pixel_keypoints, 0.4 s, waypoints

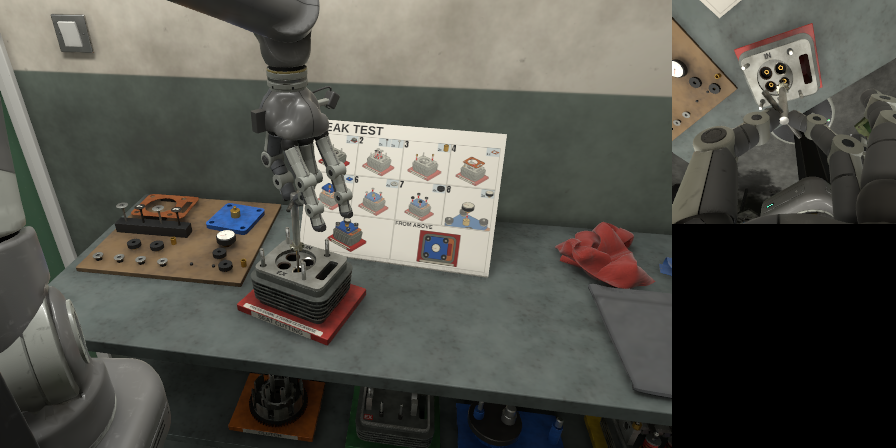R -70 -53 800, 1 86 51, 68 38 -63, 5, tips 0 -16 175, 30 95 177, 0 13 176, -30 99 175. Base. Camera 622, 0 -86 -52

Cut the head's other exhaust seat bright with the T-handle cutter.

R453331486451436477463437498t500535480i500500500m500451466r500500500
